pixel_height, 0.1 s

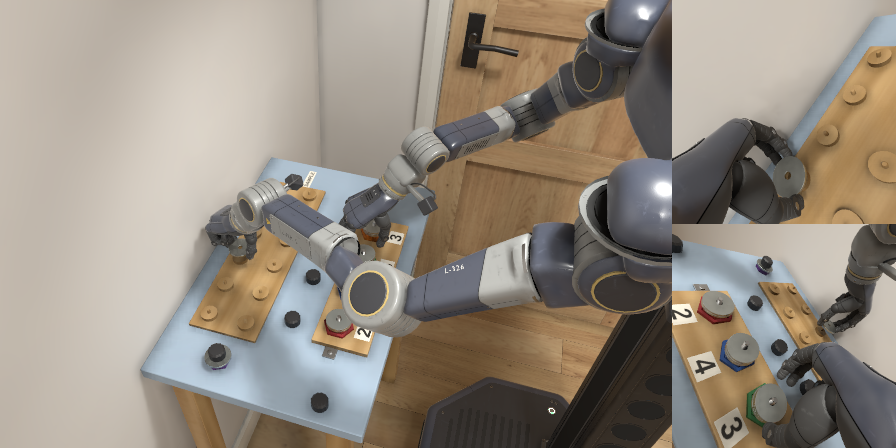R 54 877 794, 0 100 0, -97 0 -25, 52, tips 15 13 124, 24 80 125, 6 80 125, -10 40 62, -21 40 58. L -199 887 802, 0 100 0, 75 0 -67, 42, tips 15 -18 124, 24 -75 125, 6 -75 125, -10 -40 60, -21 -39 54. Base. Camera 935, 0 72 70, 100 0 0

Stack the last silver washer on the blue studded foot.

R364239071500500500501t500501500i500500500m500500500r500500502l500500502 L248242069500503500485t501491499i499504499m500504499r500499498l500499498 B500500500
